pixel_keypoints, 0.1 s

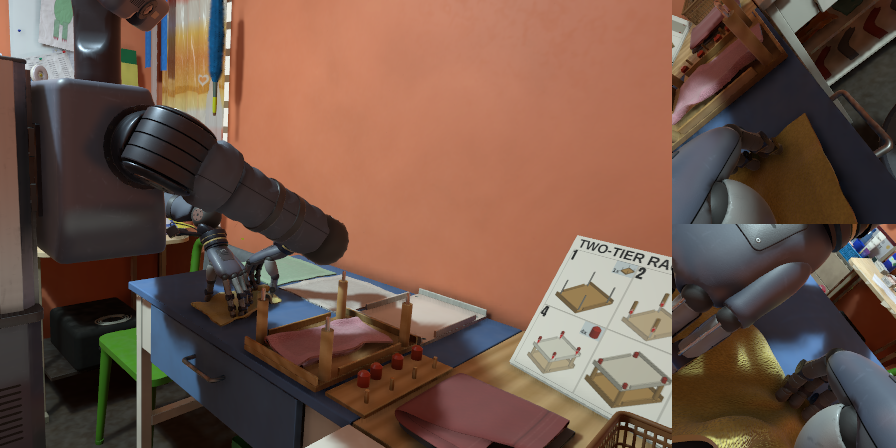R -200 176 1260, -10 98 19, -94 -15 31, 47, tips 15 16 124, 21 77 125, 4 80 125, -12 73 121, -27 74 109. L -275 193 1157, -9 98 19, -71 -20 67, 96, tips 15 12 123, 21 -107 124, 4 -115 124, -13 -106 122, -28 -104 102. Base. Camera 432, 7 -98 -18

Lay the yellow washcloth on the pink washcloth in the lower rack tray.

R426533500434602501414596499t500501500i500499500m500500500r500499500l500500500 L388548499373608499400632499t500500500i500501500m500496499r500499500l500500500 B500500500
